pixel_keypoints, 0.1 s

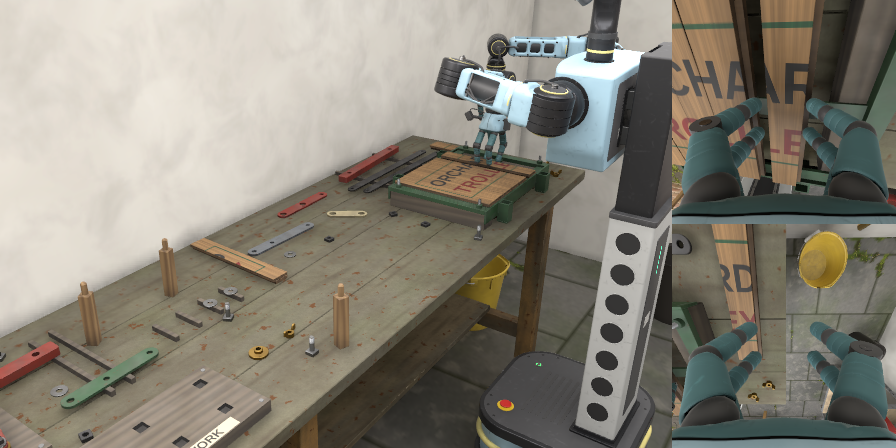R 506 -357 2269, 0 91 42, 60 -34 72, 54, tips 19 -35 131, 19 35 131, -19 36 131, -19 -35 131. L 442 -190 2028, -9 95 30, 59 -19 78, 45, tips 19 31 130, 19 -31 131, -19 -31 131, -19 30 130. Base. Camera 1593, -1 -91 -42

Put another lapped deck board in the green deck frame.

R657281500t500500500i500500500m500500500r500500500 L655342495655402496643406492t500501501i500500500m500500500r500501501 B500500500
